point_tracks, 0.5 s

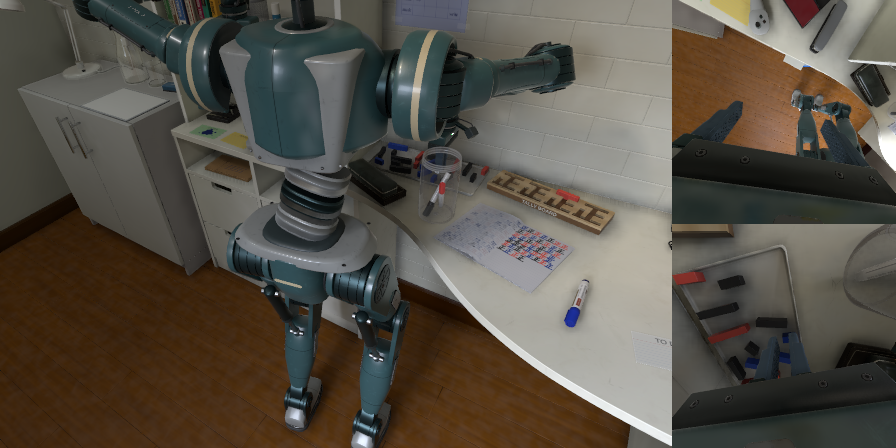R 307 -172 1291, 6 78 63, -54 55 -63, 15. L -247 -427 1185, 5 78 63, 92 20 -33, 110. Base. Camera 756, -5 -78 -63
0: (443.6, 126.7, 1.215)
1: (442.1, 161.3, 1.302)
2: (437.4, 166.9, 1.279)
10: (234.3, 16.4, 1.110)
11: (264.2, 66.2, 1.164)
12: (222.8, 62.2, 1.206)
base: (0.000, 0.000, 0.000)

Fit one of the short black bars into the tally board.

0: (407.8, 117.7, 1.278)
1: (408.2, 151.3, 1.365)
2: (403.3, 156.5, 1.342)
10: (234.3, 16.3, 1.109)
11: (264.2, 66.2, 1.164)
12: (222.8, 62.1, 1.206)
